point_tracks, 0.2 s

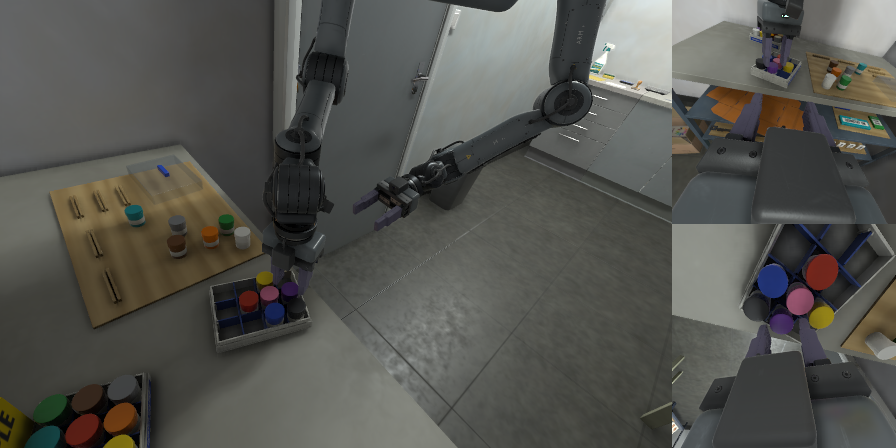R -85 107 588, -14 76 63, -92 -34 21, 42. L 74 -19 710, -76 49 -43, -65 -55 52, 60. Base. Camera 527, 14 -76 -63
0: (293.6, 232.5, 0.512)
1: (304.8, 285.9, 0.581)
2: (275.6, 273.4, 0.594)
10: (402.3, 191.2, 0.761)
11: (355.4, 205.5, 0.731)
12: (379.9, 224.3, 0.689)
base: (0.000, 0.000, 0.000)

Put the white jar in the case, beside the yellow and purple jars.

0: (284.2, 217.7, 0.522)
1: (297.6, 272.6, 0.590)
2: (266.6, 259.2, 0.605)
10: (402.2, 191.2, 0.761)
11: (355.3, 205.4, 0.731)
12: (379.9, 224.2, 0.689)
